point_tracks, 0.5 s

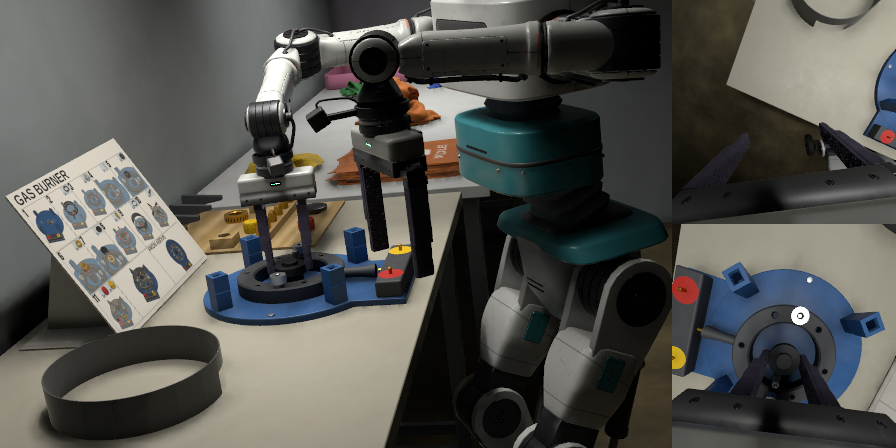R -81 70 1752, 14 95 27, -99 12 6, 54. L 84 39 1311, 14 95 28, -36 -21 91, 128. Base. Camera 587, -14 -95 -28
0: (278.4, 197.3, 1.720)
1: (309.8, 260.5, 1.749)
2: (267.9, 265.6, 1.754)
10: (388.3, 164.0, 1.277)
11: (376.9, 239.6, 1.378)
12: (424.2, 266.8, 1.244)
base: (0.000, 0.000, 0.000)

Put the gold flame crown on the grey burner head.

0: (276.5, 186.6, 1.715)
1: (311.1, 249.8, 1.745)
2: (262.9, 255.8, 1.750)
10: (388.2, 164.0, 1.277)
11: (376.8, 239.6, 1.378)
12: (424.1, 266.8, 1.244)
